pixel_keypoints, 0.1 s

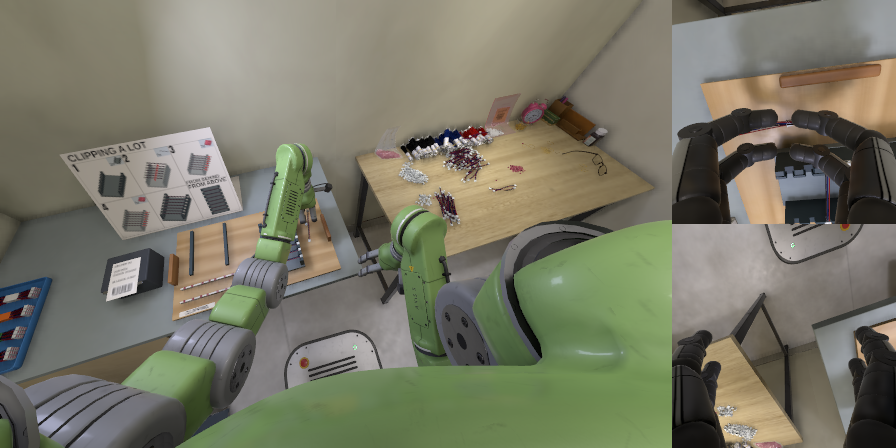R 148 124 628, 0 44 90, -100 -3 2, 126, tips 18 -79 144, 18 78 144, -18 78 144, -18 -78 144. L -95 -34 788, 5 51 86, 16 84 -51, 11, tips 18 14 130, 18 -14 130, -18 -14 131, -18 14 130. Base. Camera 710, 0 -53 -85

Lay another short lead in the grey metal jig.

R562544500577566500526563500t500500500i500500500m500500500r500500500 L464446493470485494471474494t500500500i500500500m500501500r500500500 B500500500
